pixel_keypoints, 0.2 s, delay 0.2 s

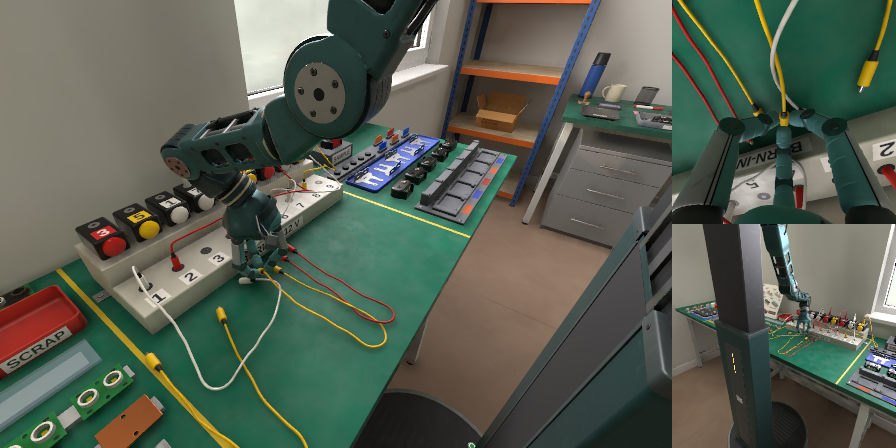R -147 82 593, -1 82 58, -100 1 -4, 10, tips 0 -14 153, 13 7 153, -10 6 151. Base. Camera 442, 2 -82 -58

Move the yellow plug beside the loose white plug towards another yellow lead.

R418488474429564483419565481t500504498i494497497m501499500 B500500500
